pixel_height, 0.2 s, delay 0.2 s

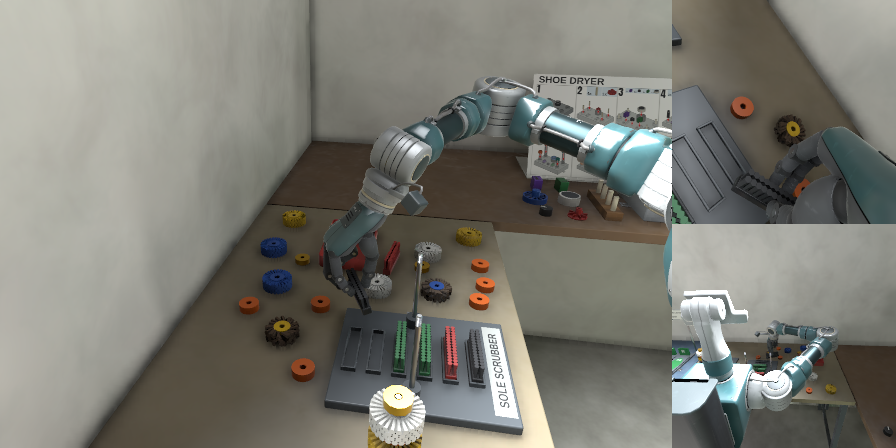R 40 441 656, 19 98 6, -96 20 -21, 11, tips 15 35 124, 24 61 125, 7 62 125, -10 42 56, -22 42 51. Base. Camera 538, 0 45 89, 100 -1 0

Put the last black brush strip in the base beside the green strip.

R368307088505534494489t502515495i499492498m500493497r500500500l500500500
